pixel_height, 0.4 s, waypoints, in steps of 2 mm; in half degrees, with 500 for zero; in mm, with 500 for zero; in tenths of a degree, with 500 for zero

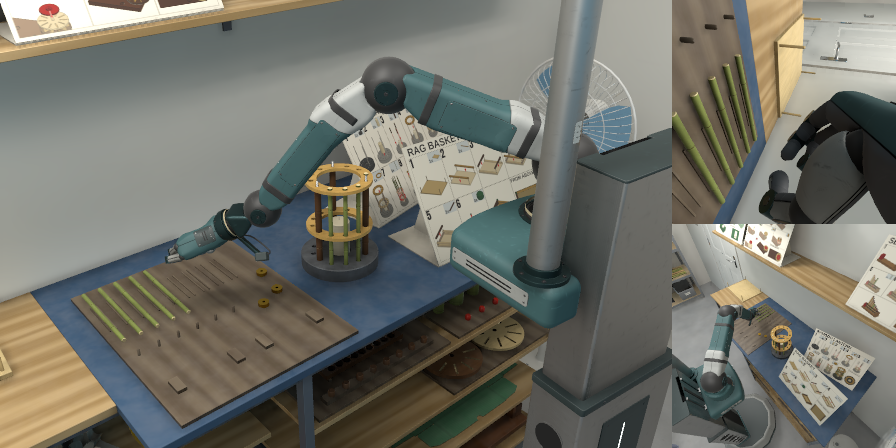R -338 776 1272, -46 65 60, -82 -5 -57, 6, tips 17 32 106, 18 62 108, 6 43 74. Base. Camera 1764, -1 48 88, 100 2 0

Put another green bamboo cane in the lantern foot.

R179294448509492500499t500500500i500500500m500500500 B500500500
